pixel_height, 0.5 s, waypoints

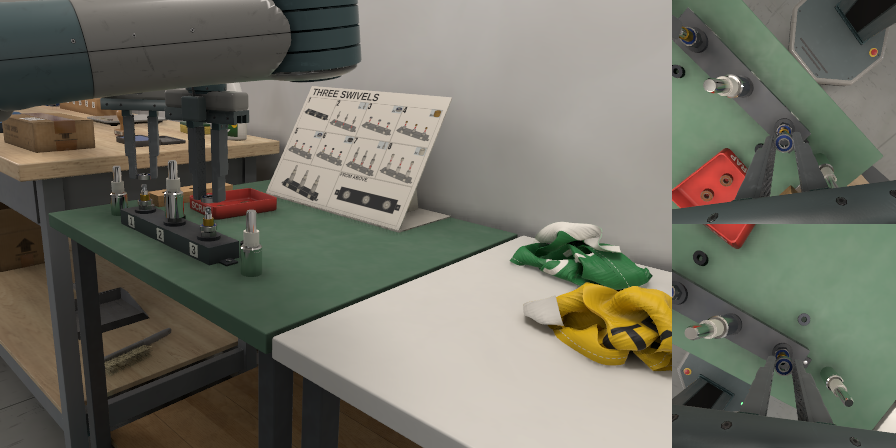R -202 215 901, 0 100 0, 93 -1 -38, 26. L -362 215 1055, 0 100 0, -98 0 -18, 26. Base. Camera 323, 1 28 96, 100 -4 0

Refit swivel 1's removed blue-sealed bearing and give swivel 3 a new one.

R206197099500499501474 L143176098500500500474 B500500500
